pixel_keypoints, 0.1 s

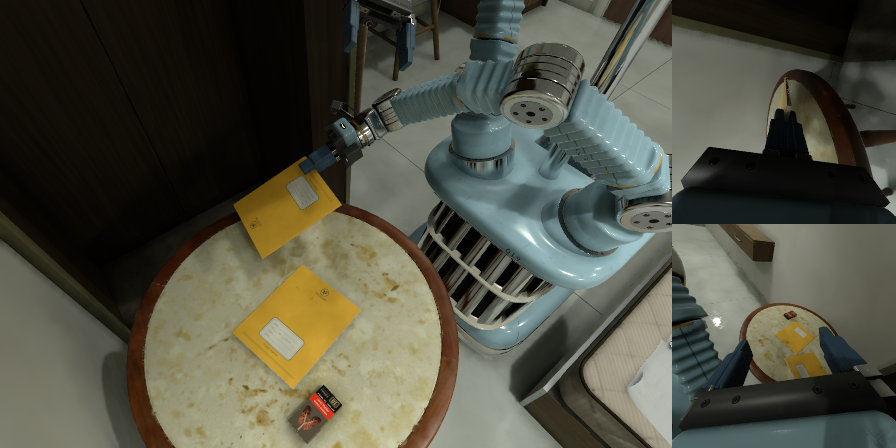R 71 -284 661, -5 98 -21, -90 -14 -40, 94. L -62 -118 857, -83 56 -3, 27 44 86, 4. Camera 1218, 0 -59 -81

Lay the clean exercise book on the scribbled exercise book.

R544150500570257500511225500 L516369488471419484468413491
